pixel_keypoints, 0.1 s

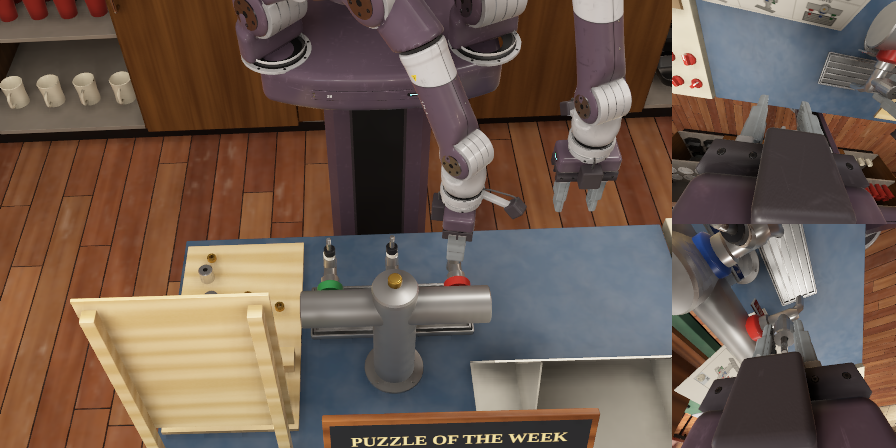R 207 37 1368, 5 64 77, 18 -76 62, 28. L 399 -39 1326, 5 64 77, -100 2 5, 44. Base. Camera 1326, -5 -64 -76

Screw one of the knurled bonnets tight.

R623462500615537507621525493 L750388500717465500755463500 B500500500
